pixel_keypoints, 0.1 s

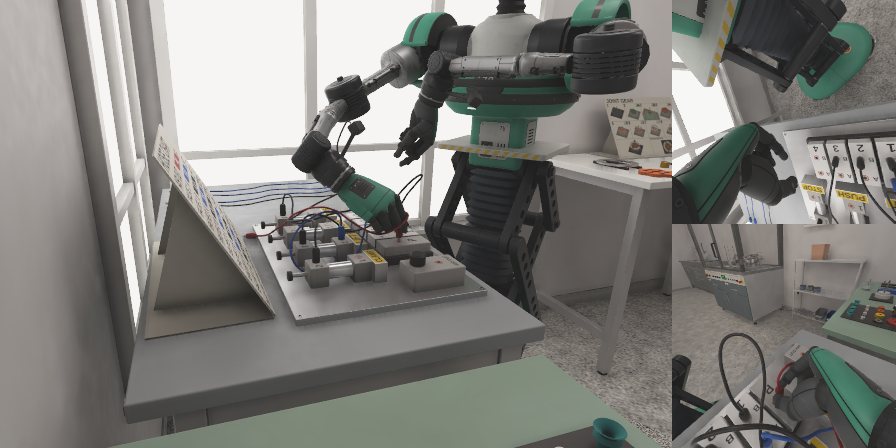R 121 4 891, 48 65 59, 62 23 -75, 2, tips 15 36 125, 16 59 127, 7 45 63, -10 43 56, -22 42 51. L 153 -156 1063, -69 72 1, -39 -36 -85, 15, tips 15 -26 124, 15 -67 125, 7 -43 74, -10 -40 66, -21 -39 59. Base. Camera 365, 0 -95 -31

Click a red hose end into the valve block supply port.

R534439501557501498563504503t502516494i503482493m500500500r500500500l500500500 L600344500562393497566406503t500501501i500500500m500500500r500500500l500500500 B500500500
